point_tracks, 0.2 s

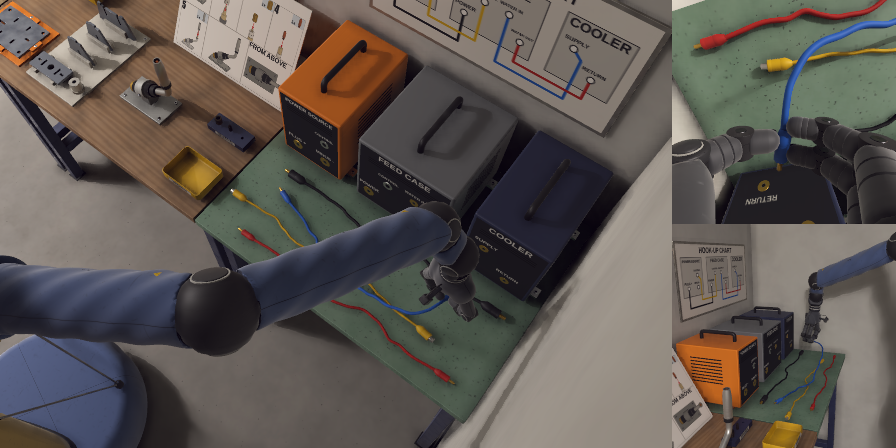R 250 162 1417, 10 39 91, -57 -73 37, 6, tips 0 -16 158, 15 12 161, -15 14 160. Base. Camera 2281, -1 -45 -90
0: (451.5, 279.0, 1.308)
1: (451.4, 300.5, 1.413)
2: (443.9, 291.4, 1.422)
3: (0.000, -0.016, 0.158)
4: (0.015, 0.012, 0.161)
5: (-0.015, 0.014, 0.160)
base: (0.000, 0.000, 0.000)

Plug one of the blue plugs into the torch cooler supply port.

0: (453.0, 278.7, 1.297)
1: (451.8, 297.7, 1.405)
2: (445.0, 291.6, 1.411)
3: (0.000, -0.006, 0.153)
4: (0.015, 0.002, 0.156)
5: (-0.015, 0.005, 0.155)
